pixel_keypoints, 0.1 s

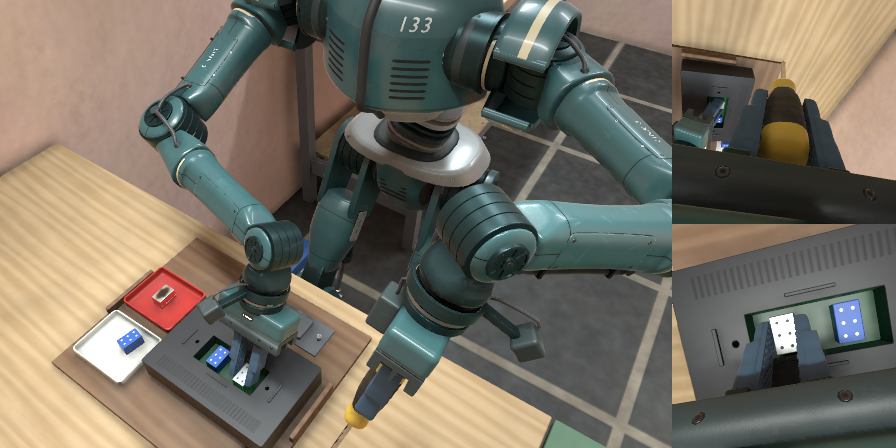R -132 213 791, -25 89 39, -83 -40 39, 19. L 40 166 540, -37 76 53, -42 37 -83, 29. Base. Camera 773, 0 -69 -72

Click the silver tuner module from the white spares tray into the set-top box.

R424614498414722503403712494 L596625499535758522543739478 B500500500
